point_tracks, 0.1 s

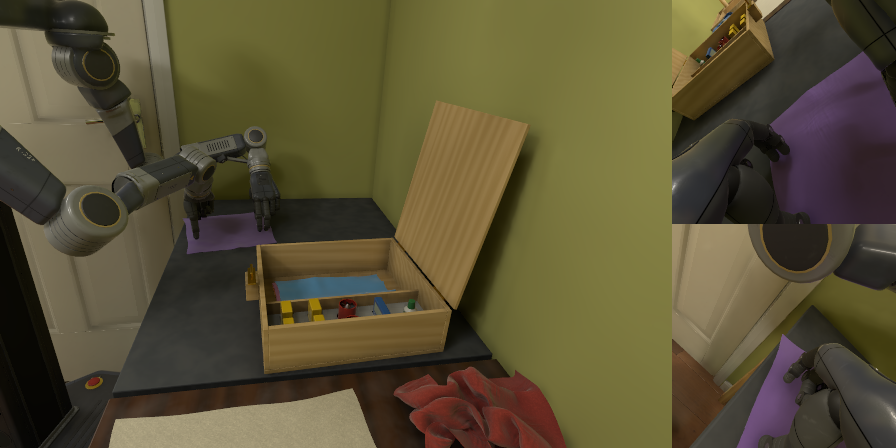R -383 11 1044, -6 91 41, -36 -40 84, 42, tips 15 8 124, 15 86 125, 7 43 74, -10 40 66, -22 40 59. L -219 -8 1106, -5 91 40, -37 -39 84, 66, tips 15 -7 124, 24 -87 125, 6 -87 125, -10 -41 66, -21 -39 60. Base. Camera 469, 5 -91 -40
0: (190.0, 185.0, 0.995)
1: (194.9, 231.7, 1.018)
2: (193.7, 222.4, 1.070)
3: (0.015, 0.008, 0.124)
4: (0.015, 0.086, 0.125)
5: (0.007, 0.043, 0.074)
6: (-0.010, 0.040, 0.066)
7: (-0.022, 0.040, 0.059)
10: (257.8, 180.2, 1.058)
11: (256.2, 214.6, 1.142)
12: (262.1, 226.0, 1.070)
13: (0.015, -0.007, 0.124)
14: (0.024, -0.087, 0.125)
15: (0.006, -0.087, 0.125)
16: (-0.010, -0.041, 0.066)
17: (-0.021, -0.039, 0.060)
base: (0.000, 0.000, 0.000)

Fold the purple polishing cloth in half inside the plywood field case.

0: (190.2, 186.9, 0.996)
1: (195.0, 233.4, 1.019)
2: (193.8, 224.1, 1.071)
5: (0.006, 0.043, 0.074)
7: (-0.021, 0.040, 0.059)
10: (257.6, 182.0, 1.059)
11: (255.9, 216.2, 1.144)
12: (261.8, 227.7, 1.071)
13: (0.015, -0.006, 0.124)
15: (0.006, -0.088, 0.125)
16: (-0.010, -0.041, 0.065)
